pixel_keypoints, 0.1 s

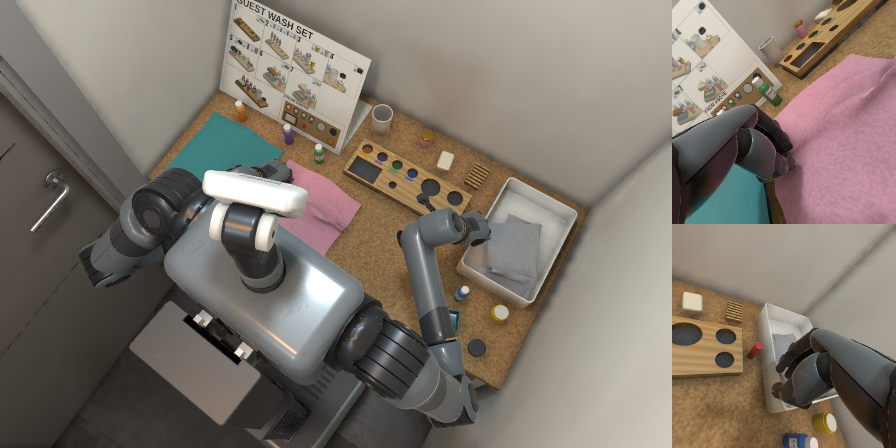R 309 26 1360, -1 37 93, 93 -35 15, 15, tips 17 31 123, 25 62 124, 6 63 125, -14 64 121. L -152 -96 1527, -1 36 93, -62 73 -29, 8, tips 17 -35 123, 24 -58 124, 6 -61 124, -13 -55 121. Base. Camera 1408, 0 -36 -93

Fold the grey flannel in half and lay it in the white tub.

R653493498632523498649517497t500500500i500500500m500500500r500500500 L440418502440454501448440503t500501500i500499500m500501500r500500500 B500500500
